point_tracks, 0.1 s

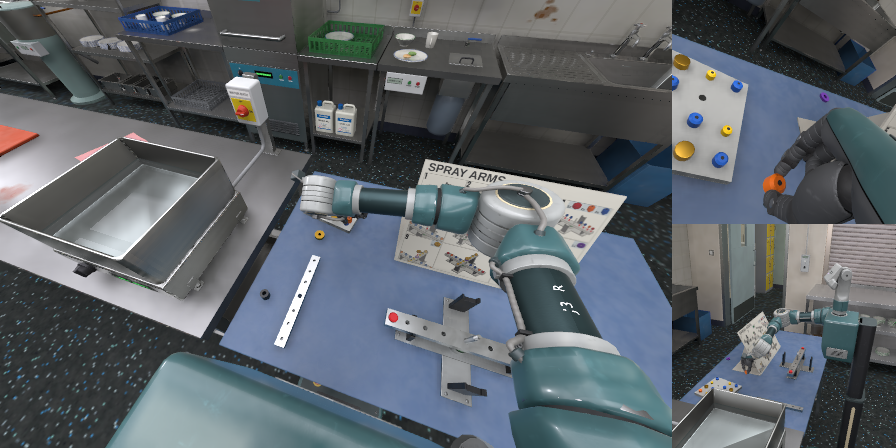R 39 -19 654, 4 55 83, 72 -59 36, 6, tips 15 32 124, 16 61 125, 7 45 62, -10 43 56, -22 42 51. Base. Head 18 54. Camera 646, 0 -59 -81
0: (348.7, 188.7, 0.554)
1: (345.2, 219.2, 0.649)
2: (351.4, 214.0, 0.659)
3: (0.015, 0.032, 0.124)
4: (0.016, 0.061, 0.125)
5: (0.007, 0.045, 0.062)
6: (-0.010, 0.043, 0.056)
7: (-0.022, 0.042, 0.051)
base: (0.000, 0.000, 0.000)
head: (0.306, 0.937)

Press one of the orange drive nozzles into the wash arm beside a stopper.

0: (362.7, 195.2, 0.531)
1: (357.5, 225.3, 0.627)
2: (363.2, 221.9, 0.633)
3: (0.016, 0.044, 0.121)
4: (0.018, 0.050, 0.122)
6: (-0.011, 0.043, 0.055)
